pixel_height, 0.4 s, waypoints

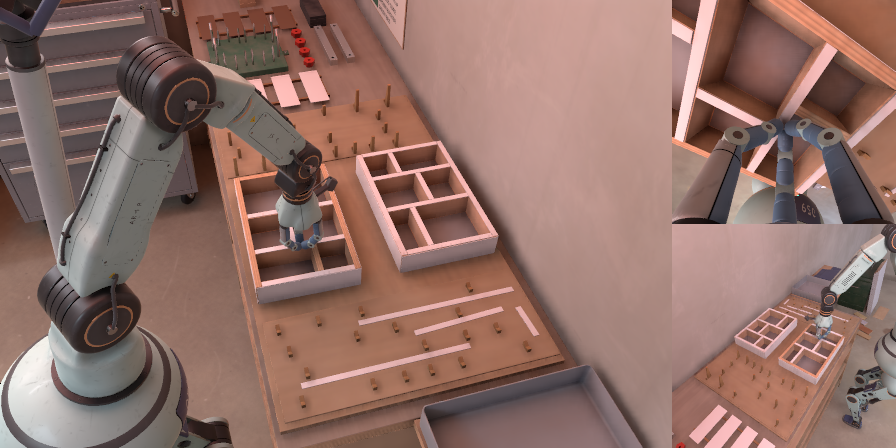R -80 997 912, -1 100 8, 23 8 -97, 2, tips 0 -10 147, 7 6 146, -6 5 147. Base. Camera 1079, 0 72 70, 100 0 0

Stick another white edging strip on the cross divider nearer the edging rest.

R300240084500500500498t500504498i497497498m503497498 B500500500
